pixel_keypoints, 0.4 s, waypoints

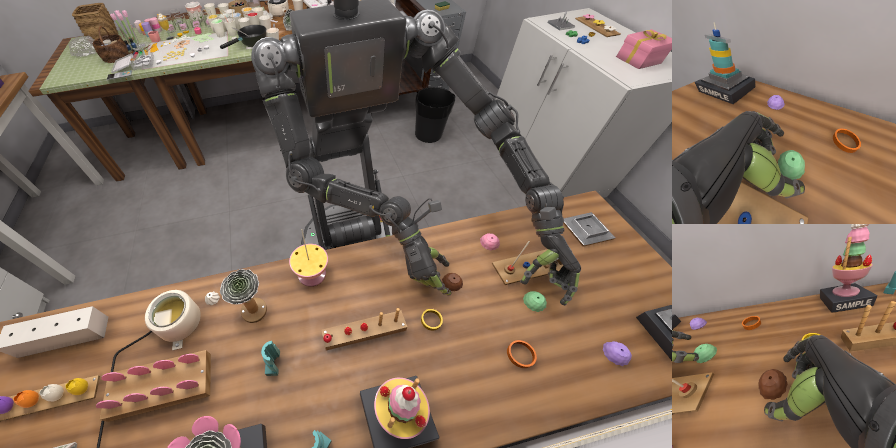R 289 140 875, 73 50 47, -15 78 -60, 48, tips 15 4 124, 16 89 125, 6 44 74, -10 40 66, -21 39 60. L 515 161 821, -38 89 26, -78 -46 42, 53, tips 15 -1 125, 16 -93 126, 6 -44 74, -10 -40 66, -21 -39 60. Base. Camera 820, -6 -62 -79

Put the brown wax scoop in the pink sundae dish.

R586551512614570503615592520t500517500i500486500m500500500r500500500l500500500 L734533499693586498721607500t500500500i500500500m500500500r500501500l500500499 B500500500
